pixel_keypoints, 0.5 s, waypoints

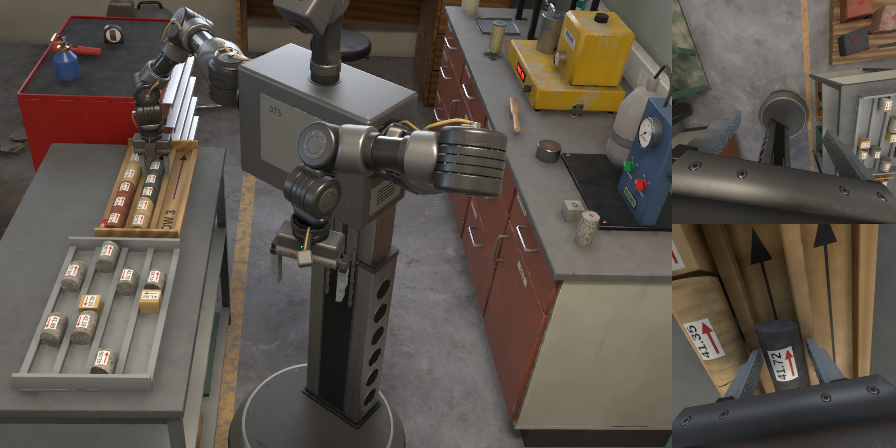R -564 -168 2262, -5 80 60, 100 2 6, 59. L -50 111 1310, -5 79 61, -95 -23 22, 110. Base. Camera 2128, 5 -79 -61

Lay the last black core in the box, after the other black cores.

R315360494307410494332411494 L474512500 B500500500
